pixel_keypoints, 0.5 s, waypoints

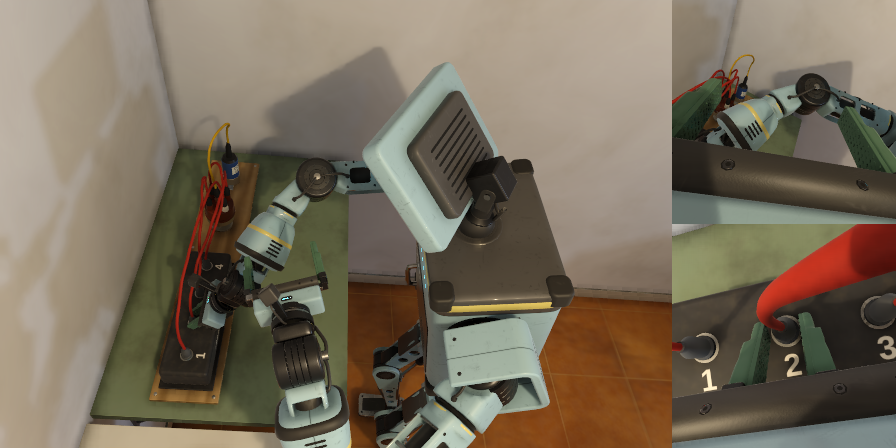R -362 241 1262, -68 44 58, 3 -78 62, 28. L -98 60 888, -20 -72 66, 97 -23 4, 110. Base. Camera 1266, 9 -63 -77

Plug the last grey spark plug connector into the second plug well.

R407606481377644479381618480 L454631501480535501410560501 B500500500
